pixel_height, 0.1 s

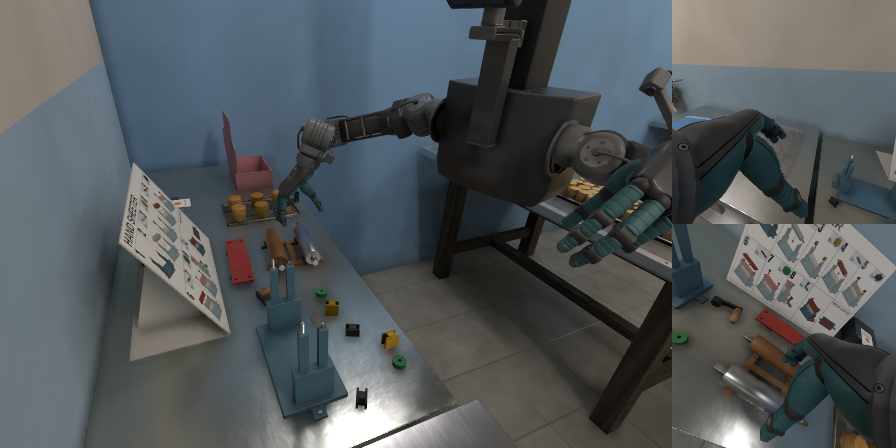R -84 464 908, 24 97 8, -92 26 -30, 95, tips 15 -9 124, 23 100 125, 6 103 125, -10 40 66. L 277 201 362, -54 82 19, 50 13 86, 95, tips 15 9 124, 24 -100 125, 6 -102 125, -10 -40 66. Base. Camera 588, 1 48 88, 100 -3 0

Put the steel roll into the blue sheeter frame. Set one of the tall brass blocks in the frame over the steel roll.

R300220104500500500478t500513500i501488500m500488500r500500500 L552241366490516500478t500487500i500513500m500512500r500500500 B500500500
